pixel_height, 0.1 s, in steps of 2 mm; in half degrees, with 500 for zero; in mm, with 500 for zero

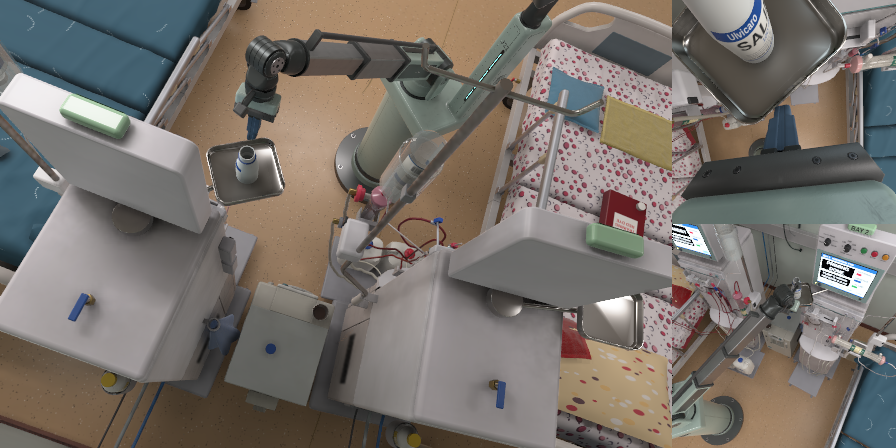R -18 1053 565, -10 94 -34, -96 0 27, 0. Camera 1889, 17 94 31, 98 -18 0

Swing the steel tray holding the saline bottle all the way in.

R260145418499500500500
